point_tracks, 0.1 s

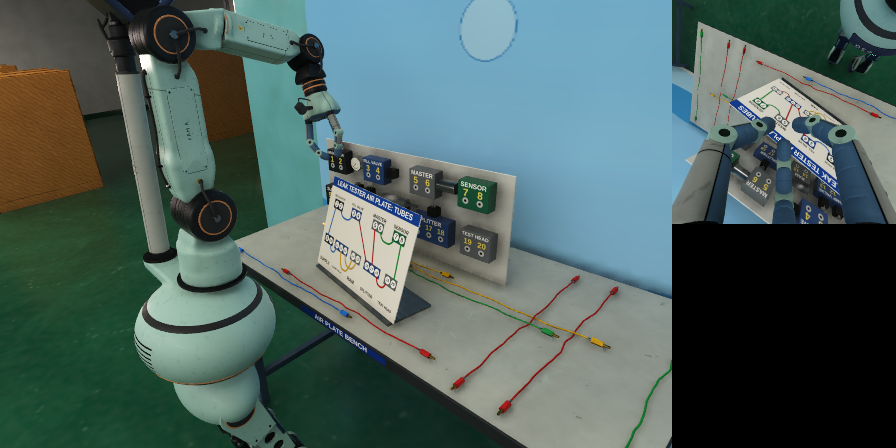R -6 -181 1111, 28 95 11, -47 4 88, 23, tips 0 -20 147, 17 10 146, -16 9 146. Base. Camera 738, -7 -91 -41
0: (318.8, 104.7, 1.099)
1: (336.6, 149.8, 1.093)
2: (328.6, 153.0, 1.130)
3: (0.000, -0.020, 0.147)
4: (0.017, 0.010, 0.146)
5: (-0.016, 0.009, 0.146)
base: (0.000, 0.000, 0.000)

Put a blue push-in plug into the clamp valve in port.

0: (316.6, 127.8, 1.129)
1: (336.1, 170.0, 1.113)
2: (328.6, 174.0, 1.151)
5: (-0.017, 0.010, 0.146)
